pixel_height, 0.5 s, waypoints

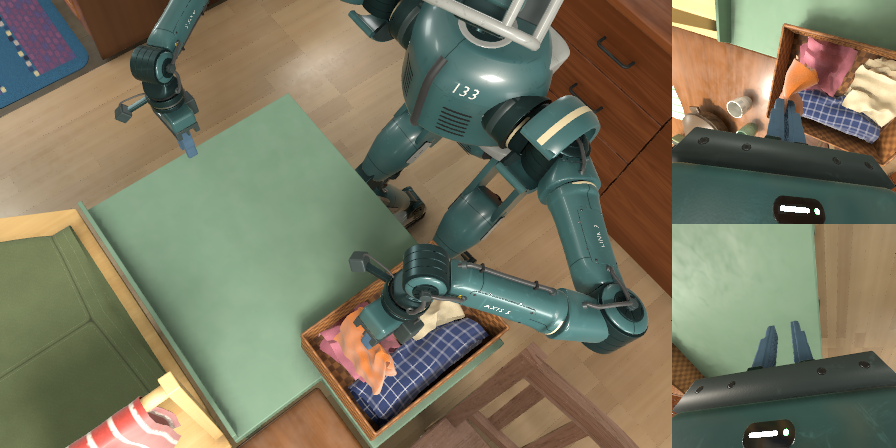R -250 1132 686, 15 97 -21, -58 26 77, 20. L 99 1008 266, -27 94 -20, 75 33 57, 2. Base. Camera 1212, 4 91 42, 100 -4 0

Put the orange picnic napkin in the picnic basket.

R187146081 L357358159491500512498
